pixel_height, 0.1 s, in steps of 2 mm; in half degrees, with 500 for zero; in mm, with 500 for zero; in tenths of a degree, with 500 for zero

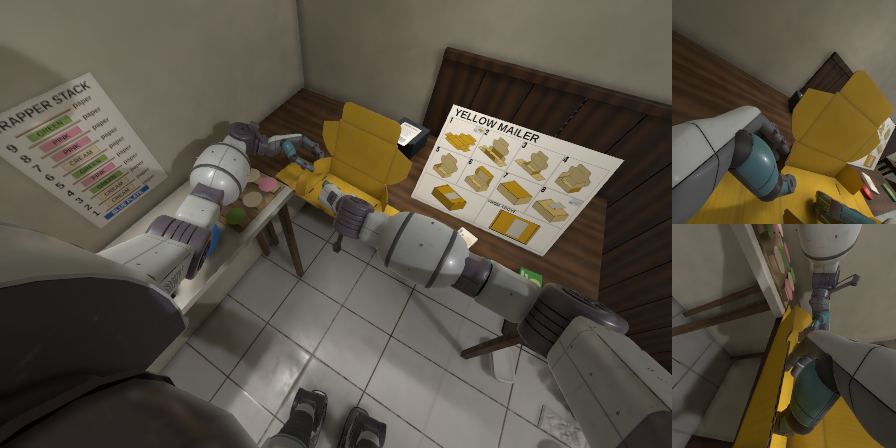R 29 700 542, 38 76 52, -75 -7 66, 73, tips 17 12 153, 28 105 154, 6 105 154. L -73 664 682, 75 38 -54, -53 -14 -84, 36, tips 21 -31 153, 30 -88 155, 6 -85 154. Base. Camera 1521, 0 84 54, 100 0 0

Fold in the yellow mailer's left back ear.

R344202406499500500501t505500501i502500500m500500500 L316166432511508491499t500500500i499503499m500500500 B500500500
